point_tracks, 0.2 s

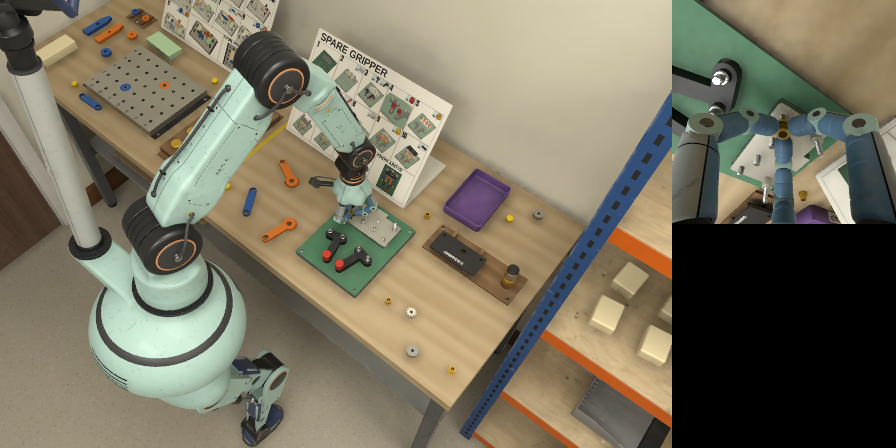R 37 -26 1557, -1 56 83, 58 -67 46, 12, tips 0 -14 133, 11 7 133, -12 7 133. Base. Camera 1322, 0 -55 -83
0: (351.3, 183.4, 1.457)
1: (346.3, 216.8, 1.550)
2: (353.4, 208.5, 1.564)
3: (0.000, -0.014, 0.133)
4: (0.011, 0.007, 0.133)
5: (-0.012, 0.007, 0.133)
base: (0.000, 0.000, 0.000)

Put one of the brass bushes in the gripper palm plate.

0: (351.2, 184.7, 1.462)
1: (348.0, 216.7, 1.556)
2: (351.6, 210.9, 1.566)
3: (0.000, -0.009, 0.129)
4: (0.005, 0.002, 0.128)
5: (-0.003, 0.004, 0.127)
